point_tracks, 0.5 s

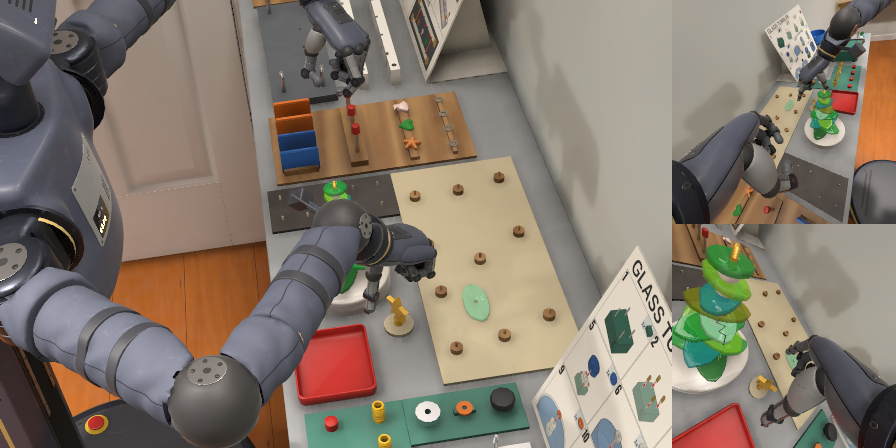R 88 83 1489, 8 72 69, 72 -52 46, 68, tips 15 -10 124, 17 104 124, 6 44 80, -10 40 66, -21 39 60. L -11 -199 1595, -15 87 47, -79 -39 48, 16, tips 17 -26 107, 18 -68 108, 7 -44 74, -9 -41 66, -21 -39 60. Camera 2012, -8 -72 -69
0: (393.5, 220.8, 1.405)
1: (375.2, 299.4, 1.468)
2: (418.6, 264.9, 1.509)
3: (0.015, -0.010, 0.124)
4: (0.017, 0.104, 0.124)
5: (0.006, 0.044, 0.080)
6: (-0.010, 0.040, 0.066)
7: (-0.021, 0.039, 0.060)
10: (339.6, 15.4, 1.539)
11: (318.6, 87.8, 1.604)
12: (337.0, 95.6, 1.587)
13: (0.017, -0.026, 0.107)
14: (0.018, -0.068, 0.108)
15: (0.007, -0.044, 0.074)
16: (-0.009, -0.041, 0.066)
17: (-0.021, -0.039, 0.060)

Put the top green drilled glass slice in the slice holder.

0: (394.0, 215.9, 1.399)
1: (380.0, 292.6, 1.464)
2: (413.4, 263.1, 1.500)
3: (0.015, 0.004, 0.124)
4: (0.016, 0.094, 0.126)
5: (0.006, 0.043, 0.075)
10: (339.6, 15.4, 1.539)
11: (318.6, 87.8, 1.604)
12: (337.0, 95.7, 1.587)
13: (0.017, -0.025, 0.107)
14: (0.017, -0.068, 0.108)
